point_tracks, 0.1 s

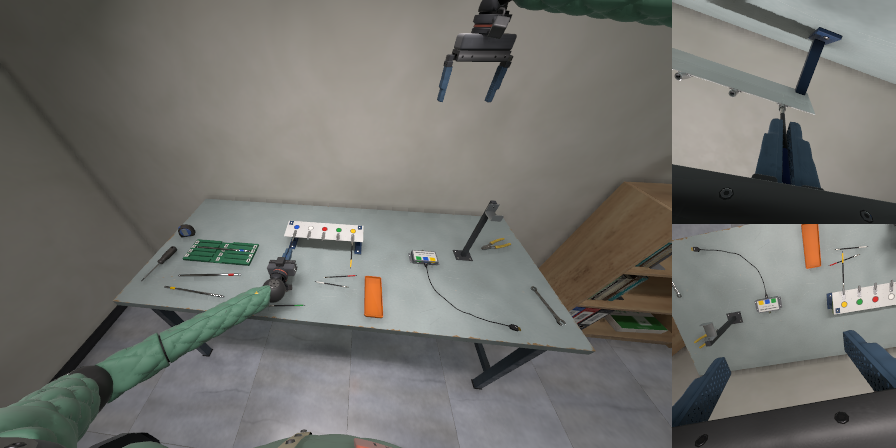R 328 -324 568, 0 75 67, -100 -3 3, 110. L -211 124 1003, 11 -60 80, -99 1 14, 5. Camera 880, 0 -74 -67
0: (485.6, 33.1, 0.488)
1: (490.7, 95.4, 0.565)
2: (438.5, 95.0, 0.570)
10: (279.7, 271.3, 0.907)
11: (285.2, 250.7, 1.004)
12: (290.6, 250.7, 1.001)

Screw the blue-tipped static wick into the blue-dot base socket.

0: (485.6, 33.1, 0.487)
1: (490.7, 95.4, 0.565)
2: (438.4, 95.0, 0.570)
10: (280.9, 271.4, 0.909)
11: (285.6, 249.7, 1.001)
12: (289.9, 251.3, 1.006)
